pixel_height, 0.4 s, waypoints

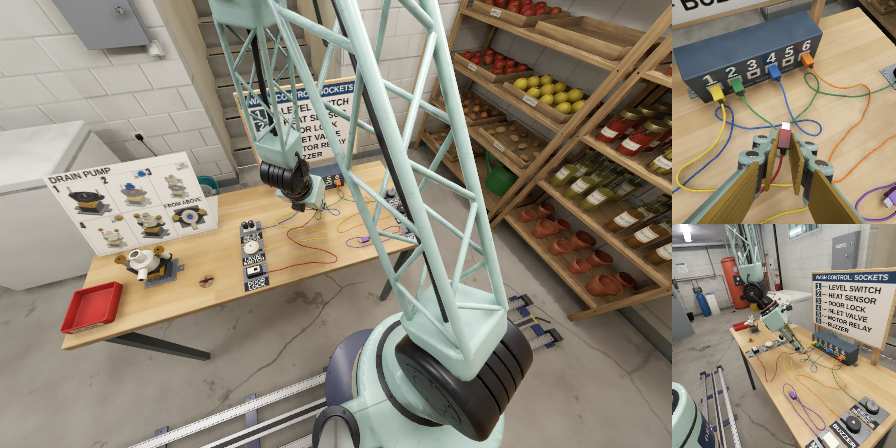R -73 651 561, 14 88 45, 96 -1 -28, 17. Camera 745, 0 81 59, 100 0 0

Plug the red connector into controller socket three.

R315193093501448501483
